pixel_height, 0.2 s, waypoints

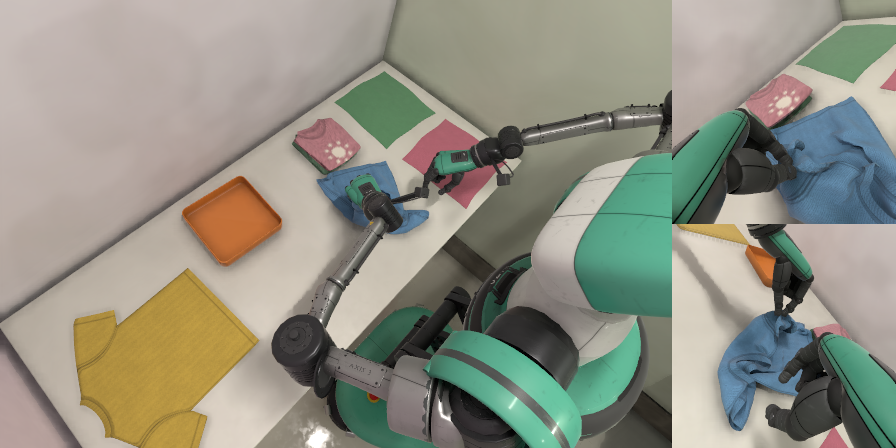R 350 868 573, -12 99 -11, -99 -11 11, 16, tips 15 25 124, 15 68 125, 6 44 74, -10 40 66, -21 39 60. L 171 890 550, 12 97 22, 41 16 -90, 0, tips 15 -44 125, 16 -57 126, 7 -45 63, -10 -43 56, -22 -42 51. Base. Camera 992, 9 88 46, 100 -10 0

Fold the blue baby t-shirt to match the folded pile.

R433188124500500500501t500500500i500500500m500500500r500500500l500500500 L366200107504499499500t504467483i507532483m500500500r500500500l501500500
